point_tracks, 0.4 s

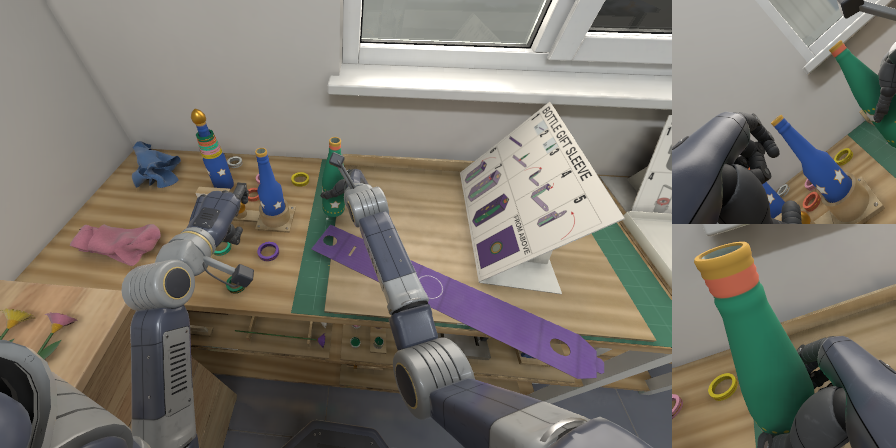R -8 -98 784, -62 8 78, 59 -61 53, 57, tips 15 12 124, 21 82 125, 4 85 125, -13 83 122, -27 80 110. L -193 -18 616, 8 2 100, -18 98 -1, 30, tips 16 -16 107, 16 -78 108, 6 -43 74, -10 -40 66, -21 -39 60. Base. Head 7 49. Camera 1393, 0 -65 -76
0: (363.2, 177.3, 0.690)
1: (323.2, 194.3, 0.764)
2: (340.3, 178.6, 0.804)
3: (0.015, 0.012, 0.124)
4: (0.021, 0.082, 0.125)
5: (0.004, 0.085, 0.125)
6: (-0.013, 0.083, 0.122)
7: (-0.027, 0.080, 0.110)
10: (214.6, 210.8, 0.496)
11: (240.5, 226.2, 0.615)
12: (244.9, 202.9, 0.616)
13: (0.016, -0.016, 0.107)
14: (0.016, -0.078, 0.108)
15: (0.006, -0.043, 0.074)
16: (-0.010, -0.040, 0.066)
17: (-0.021, -0.039, 0.060)
base: (0.000, 0.000, 0.000)
head: (0.126, 0.856)

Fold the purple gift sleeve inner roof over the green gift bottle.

0: (361.4, 177.5, 0.688)
1: (322.9, 193.7, 0.764)
2: (336.3, 180.7, 0.797)
3: (0.016, 0.029, 0.122)
4: (0.021, 0.072, 0.124)
5: (0.004, 0.078, 0.124)
6: (-0.013, 0.080, 0.122)
10: (214.9, 210.7, 0.496)
11: (240.6, 226.2, 0.616)
12: (245.0, 202.8, 0.616)
13: (0.015, -0.016, 0.107)
